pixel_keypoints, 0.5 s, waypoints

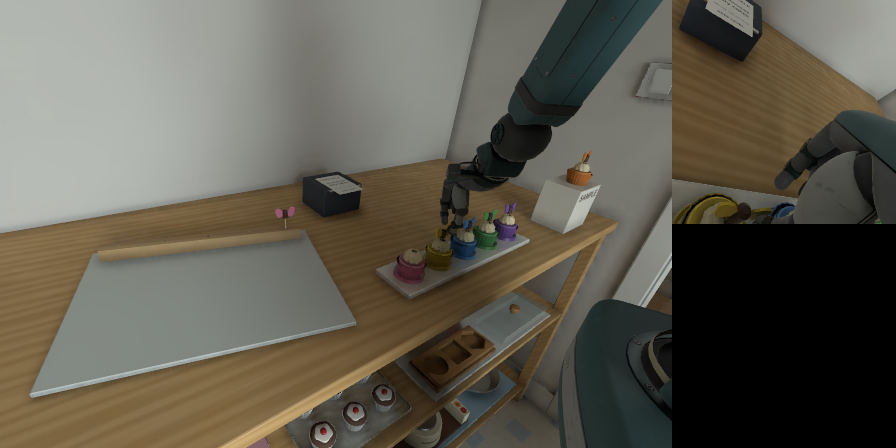R 231 -1 685, -7 88 47, -7 -47 88, 16, tips 15 25 124, 15 69 125, 6 43 74. Base. Camera 1213, 7 -88 -47

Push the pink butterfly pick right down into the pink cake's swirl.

R629403482617494488611484480t500500500i500500500m500500500 B500500500
